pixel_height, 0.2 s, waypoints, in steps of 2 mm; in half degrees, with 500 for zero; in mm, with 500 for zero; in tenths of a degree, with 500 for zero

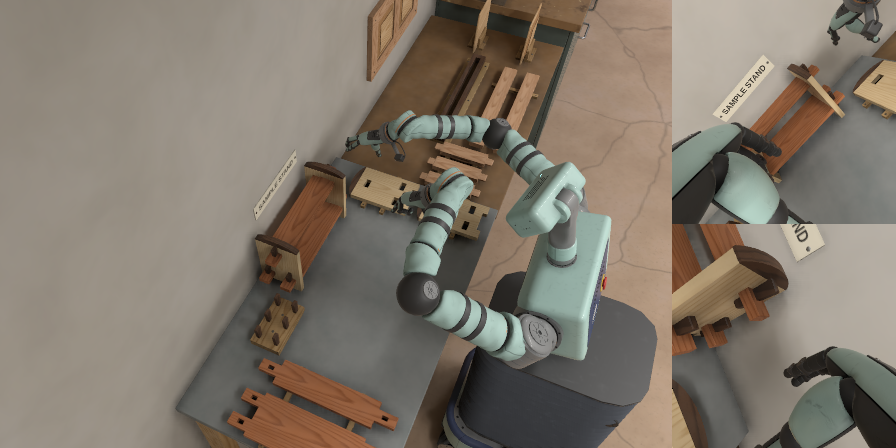R 50 1374 1321, -15 95 29, -97 -19 14, 81, tips 13 -10 103, 18 89 104, 3 90 105. L 162 1260 975, 0 100 0, 90 0 -43, 61, tips 13 11 103, 13 -89 104, 5 -37 62. Base. Camera 2363, -2 80 60, 100 3 0

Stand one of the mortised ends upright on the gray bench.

R366153493478517493500t500500500i500500500 L410215552t500500500i501500500m500500501 B500500500
